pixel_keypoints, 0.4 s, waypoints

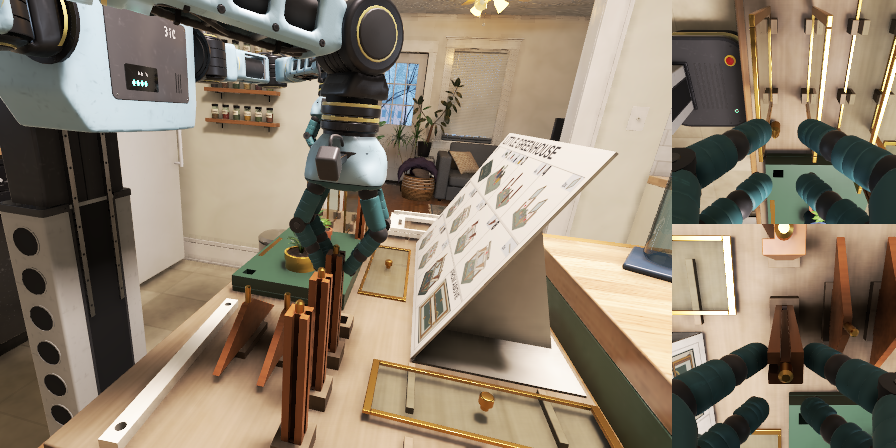R 5 34 404, -7 95 30, -97 -13 19, 17, tips 19 -16 131, 19 18 131, -19 18 131, -19 -17 131. L -30 -177 890, -11 98 13, 97 14 -20, 14, tips 19 15 131, 19 -15 131, -19 -15 131, -19 15 131. Base. Camera 295, 7 -95 -30

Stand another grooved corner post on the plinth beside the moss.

R510387502511547506494544498t500508497i500486495m500485495r500515495 L492320500495394499479392501t500500500i500500500m500500500r500500500 B500500500
